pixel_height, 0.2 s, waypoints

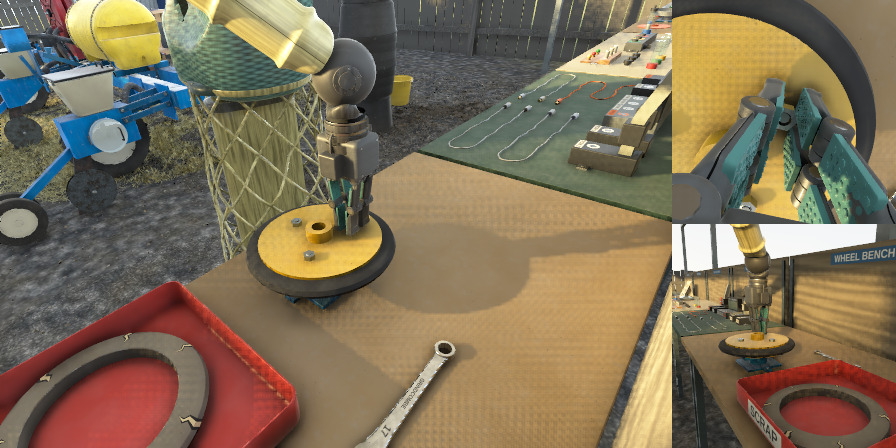R 3 352 545, 0 100 0, 77 0 -64, 12. Base. Camera 462, -4 55 83, 100 7 0

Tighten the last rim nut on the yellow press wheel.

R351217111500528501488 B500500500
